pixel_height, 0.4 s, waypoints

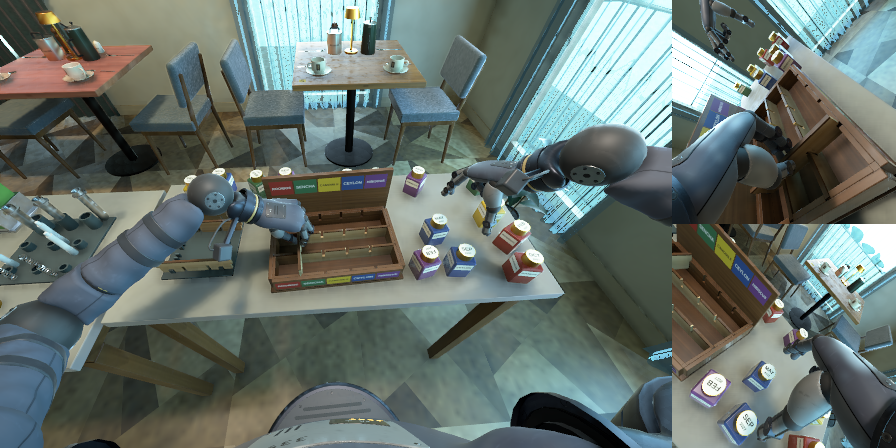R 267 378 349, 0 100 0, -37 0 93, 96, tips 15 -11 123, 23 106 124, 6 105 125, -10 40 66, -21 39 59. L -89 486 349, 12 97 20, -99 14 -6, 0, tips 15 -39 124, 24 -54 125, 7 -53 125, -10 -43 56, -22 -41 51. Base. Head -5 51. Camera 553, 0 77 63, 100 0 0

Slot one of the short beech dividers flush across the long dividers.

R466208174t500499500i499500500m500500500r500500500l500500500 L298240063499500500499t501485495i499505498m499511494r500500500l501501501 B500500500 E501499
